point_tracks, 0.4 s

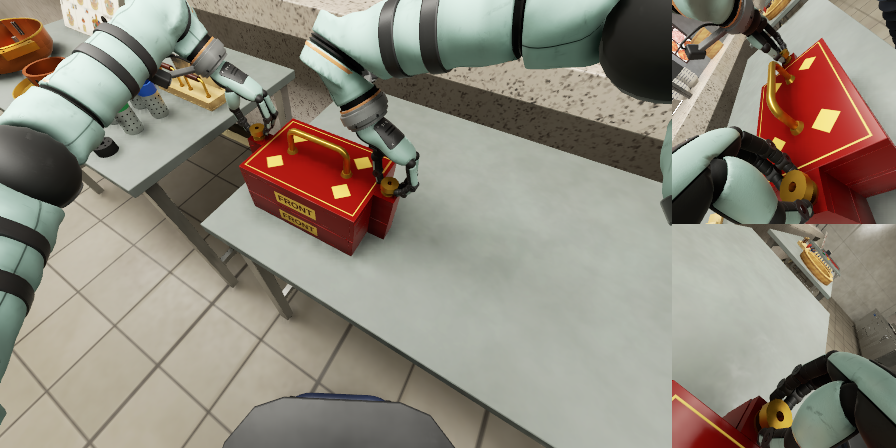R 89 -68 443, 1 56 83, 79 50 -35, 22, tips 12 23 104, 20 57 105, 6 58 105. L -156 -191 527, 1 55 83, -99 -10 8, 21, tips 15 -24 104, 21 -59 106, 5 -56 105. Base. Camera 472, -1 -56 -83
0: (403.2, 117.7, 0.344)
1: (378.1, 176.3, 0.451)
2: (400.2, 187.7, 0.436)
3: (0.012, 0.023, 0.104)
4: (0.020, 0.057, 0.105)
5: (0.006, 0.058, 0.105)
10: (236.1, 61.4, 0.427)
11: (245.5, 125.2, 0.529)
12: (265.7, 126.6, 0.526)
13: (0.015, -0.024, 0.104)
14: (0.021, -0.059, 0.106)
15: (0.005, -0.056, 0.105)
base: (0.000, 0.000, 0.000)

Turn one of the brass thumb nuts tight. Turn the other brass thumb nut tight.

0: (402.6, 118.3, 0.344)
1: (374.9, 179.2, 0.448)
2: (402.6, 185.4, 0.439)
3: (0.012, 0.020, 0.104)
4: (0.020, 0.059, 0.105)
5: (0.006, 0.061, 0.105)
10: (236.6, 61.3, 0.427)
11: (243.7, 127.4, 0.525)
12: (267.2, 124.3, 0.530)
13: (0.016, -0.020, 0.104)
14: (0.021, -0.061, 0.106)
15: (0.005, -0.058, 0.105)
